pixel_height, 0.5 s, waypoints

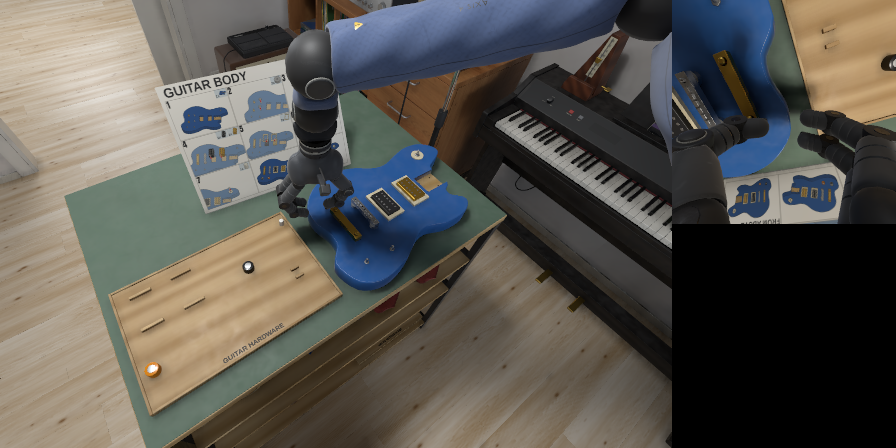R -14 614 495, 1 100 0, -98 1 -22, 35, tips 0 -29 159, 15 28 160, -15 28 160. Base. Camera 699, 4 81 59, 100 -5 0

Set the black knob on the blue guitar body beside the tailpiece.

R245258055499479501501t500499499i500500500m500500500 B500500500
